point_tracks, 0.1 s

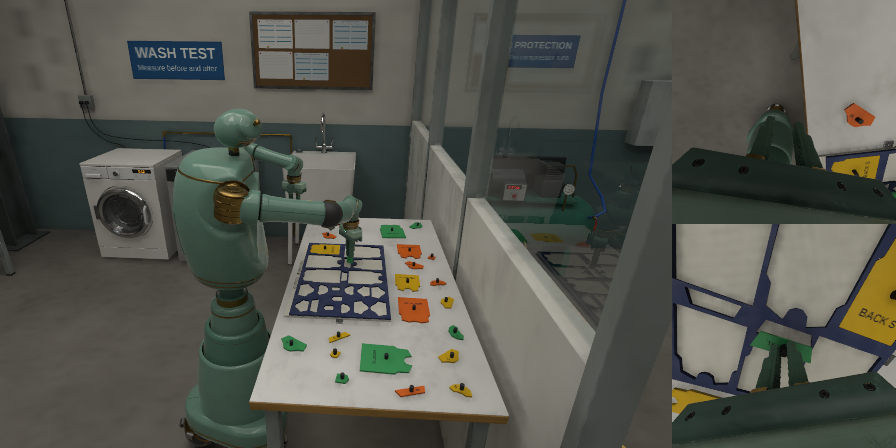R 58 123 1719, -1 93 38, -49 -33 81, 11. L -204 -93 2031, -1 92 40, 90 18 -39, 26. Base. Camera 827, 1 -92 -39
0: (349.6, 226.0, 1.674)
1: (350.9, 254.0, 1.707)
2: (347.1, 251.1, 1.731)
10: (293.1, 180.9, 1.984)
11: (297.8, 205.0, 2.022)
12: (289.7, 203.5, 2.040)
base: (0.000, 0.000, 0.000)

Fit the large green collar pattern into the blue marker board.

0: (350.0, 228.2, 1.677)
1: (350.7, 255.5, 1.715)
2: (348.3, 253.6, 1.731)
